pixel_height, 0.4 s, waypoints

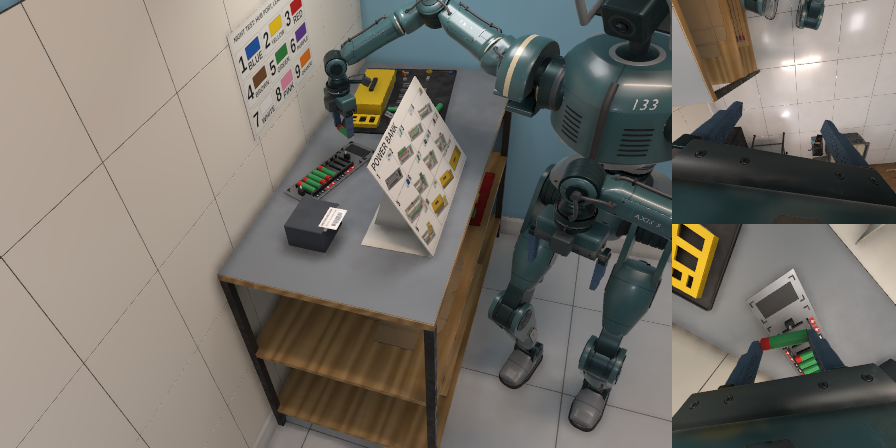R -94 928 1421, 0 100 0, 50 0 -87, 64. L 324 821 706, 0 100 0, 75 0 -66, 110. Base. Camera 1044, -9 68 73, 99 13 0

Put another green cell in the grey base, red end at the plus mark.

R329154068500466500494 L562267223 B500500500
